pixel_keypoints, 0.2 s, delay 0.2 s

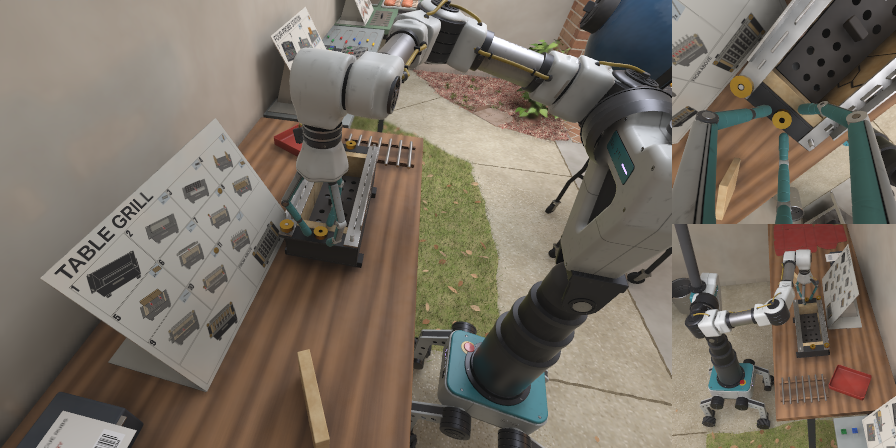R -27 14 660, -3 71 70, 100 1 4, 44, tips 0 -27 199, 26 15 200, -25 14 199. Base. Camera 1462, 3 -71 -70

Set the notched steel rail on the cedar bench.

R491405473475484476504484476t500500500i500500500m500500500
